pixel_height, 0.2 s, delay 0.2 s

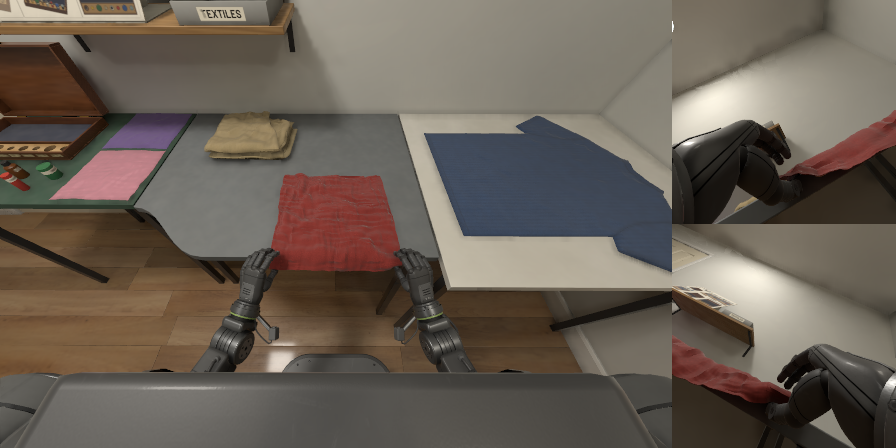R 156 519 257, -34 34 88, 0 -93 36, 27, tips 13 20 104, 17 60 105, 3 59 105, -10 59 102, -24 62 92. L -154 520 258, 34 34 88, 0 93 -36, 28, tips 13 -19 104, 17 -59 105, 3 -60 105, -11 -59 103, -23 -61 92. Base. Head 0 54. Camera 531, 0 81 58, 100 0 0

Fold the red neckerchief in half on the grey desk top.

R396259012500500500488t500506500i500494500m500492500r500492500l501492500 L275259011500500500488t500495500i500508500m500507500r500510499l500508500 B500500500
